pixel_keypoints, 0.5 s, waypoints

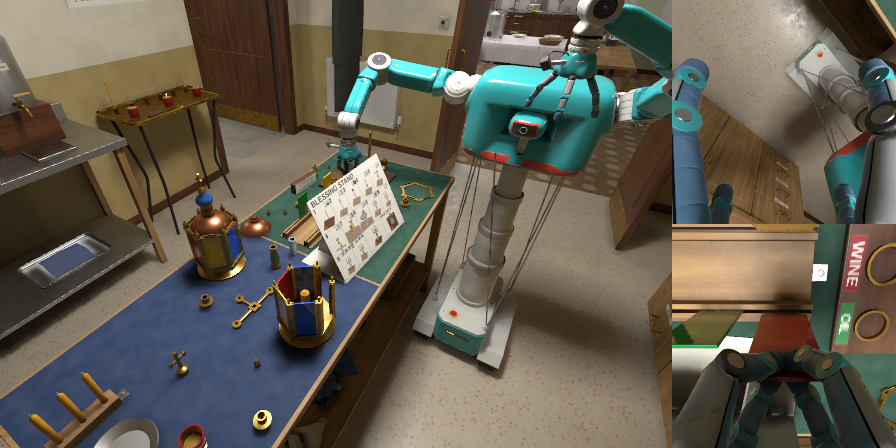R 47 -205 1407, 0 80 60, 97 -15 20, 4, tips 0 -8 122, 8 0 123, 0 9 122, -9 0 123. L 553 -286 853, 1 80 60, -85 -31 43, 126, tips 0 73 123, 73 0 123, 0 -73 123, -73 0 123. Base. Camera 1645, -1 -80 -60

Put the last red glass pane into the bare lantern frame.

R514312403512361409514361407t500512493i481500488m500483489r519500488 L742246500 B500500500
